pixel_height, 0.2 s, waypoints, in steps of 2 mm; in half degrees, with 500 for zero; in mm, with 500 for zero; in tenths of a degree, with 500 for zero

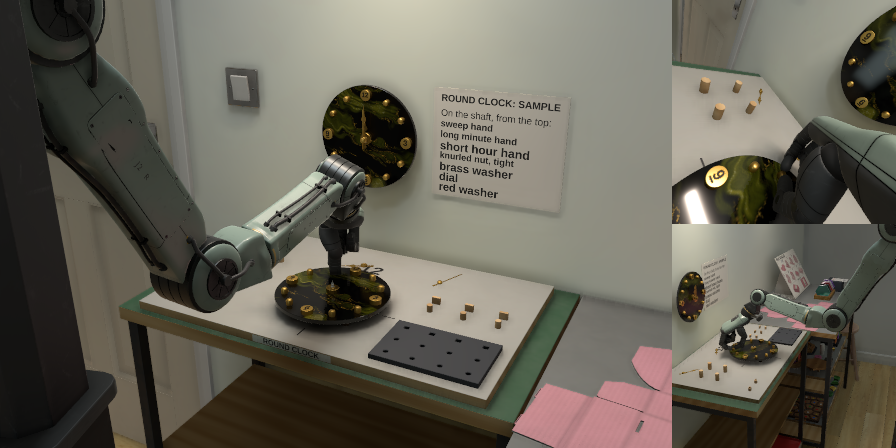R -17 622 1292, 0 100 1, 5 -1 100, 0, tips 20 41 128, 25 66 131, 8 54 77, -14 51 68. Base. Camera 1517, -1 38 93, 100 2 0

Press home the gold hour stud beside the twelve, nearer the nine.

R333272444500531500500t504509496i501491496m500501499r500500500 B500500500
